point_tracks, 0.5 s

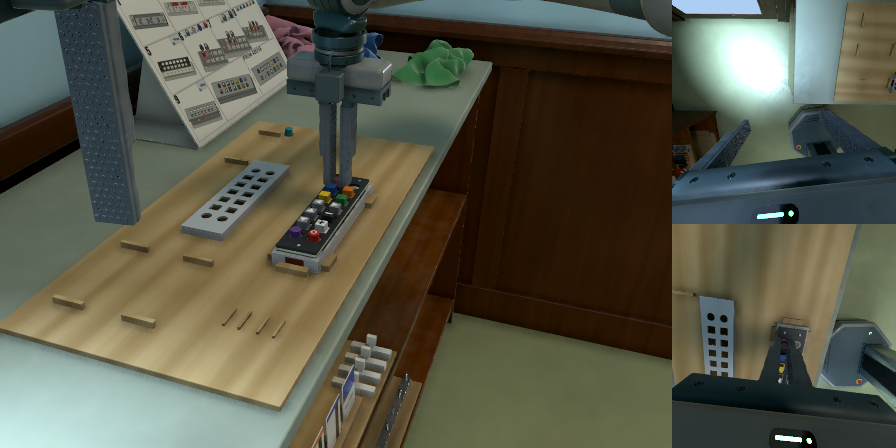R 2 -67 940, -1 87 50, 94 18 -29, 12. L -136 21 312, -1 87 50, 19 -49 85, 128. Base. Camera 459, 1 -87 -50
0: (337.6, 92.4, 0.880)
1: (326.0, 173.2, 0.944)
2: (347.3, 176.7, 0.935)
10: (-22.4, 2.4, 0.252)
11: (118.1, 196.4, 0.375)
12: (-68.5, 376.8, 0.249)
base: (0.000, 0.000, 0.000)

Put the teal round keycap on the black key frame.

0: (337.6, 86.7, 0.876)
1: (321.0, 167.4, 0.942)
2: (352.6, 172.5, 0.929)
10: (-23.3, 3.0, 0.252)
11: (117.7, 196.5, 0.375)
12: (-68.9, 377.2, 0.249)
